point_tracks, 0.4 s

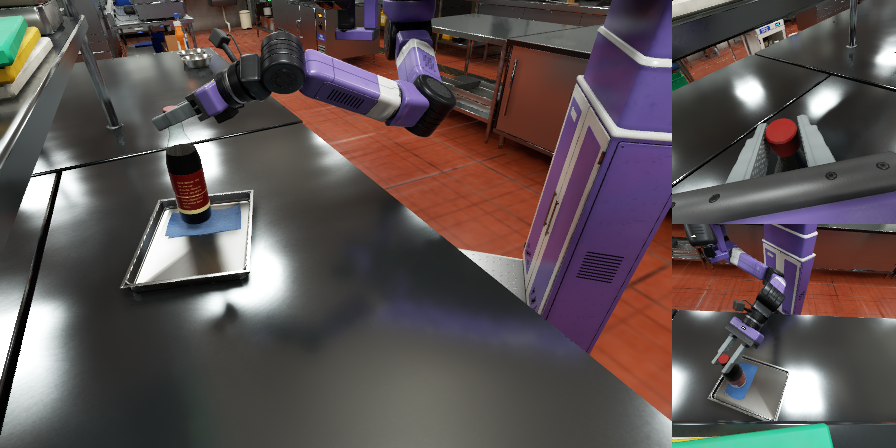R -324 -203 734, -90 25 35, 16 -57 81, 35. Camera 1083, -4 -82 -57
0: (215.6, 94.2, 0.691)
1: (158.9, 122.6, 0.712)
2: (173.5, 112.8, 0.756)

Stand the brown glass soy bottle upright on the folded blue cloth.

0: (215.8, 93.9, 0.692)
1: (164.2, 120.0, 0.726)
2: (169.5, 116.3, 0.742)
